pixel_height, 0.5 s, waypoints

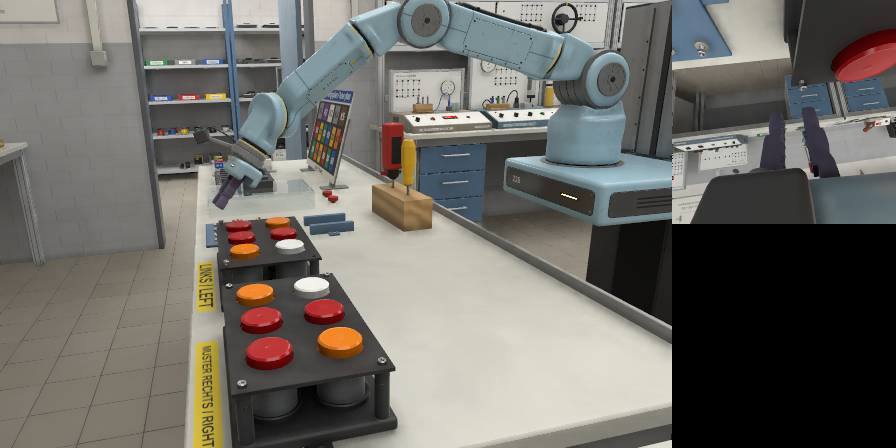R -230 222 942, -56 79 -26, 42 1 -91, 18. Base. Camera 335, -1 28 96, 100 3 0

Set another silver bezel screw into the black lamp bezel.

R217219039506519486500 B500500500
